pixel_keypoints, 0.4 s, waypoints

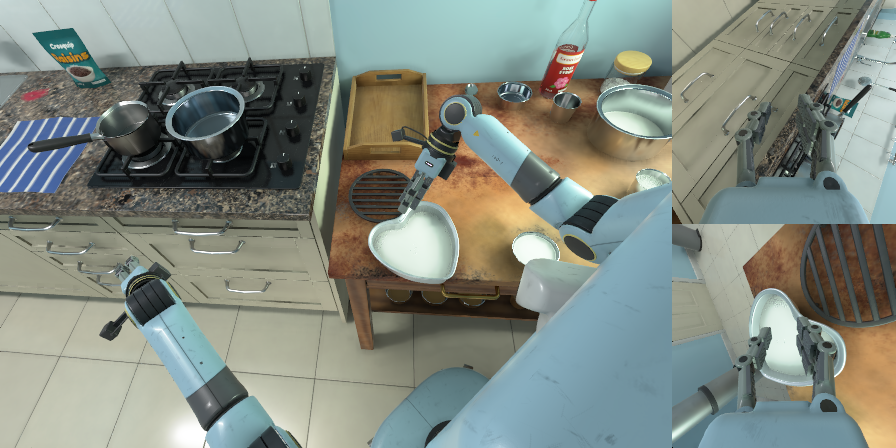R 160 -42 838, -37 76 53, 43 -37 82, 34. L -425 106 786, -55 -12 82, -59 -65 -49, 36. Camera 792, -12 -55 -83

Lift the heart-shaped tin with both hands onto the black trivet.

R612412475576478493587470486 L327569508328553541353569519
